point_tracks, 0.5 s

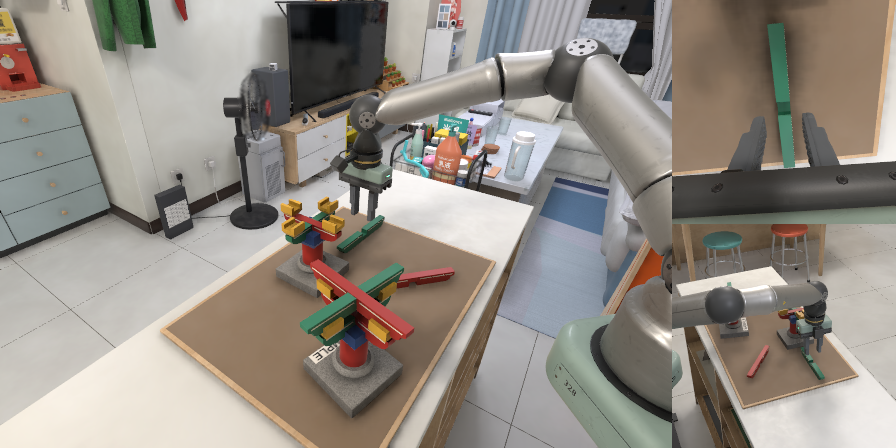R 62 -28 866, -1 85 52, -79 -33 52, 34. Camera 1283, 1 -85 -53
0: (364.8, 162.5, 0.803)
1: (371.8, 214.8, 0.852)
2: (352.4, 207.4, 0.880)

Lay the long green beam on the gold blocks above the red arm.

0: (364.6, 171.8, 0.814)
1: (371.5, 222.8, 0.863)
2: (352.4, 215.2, 0.892)
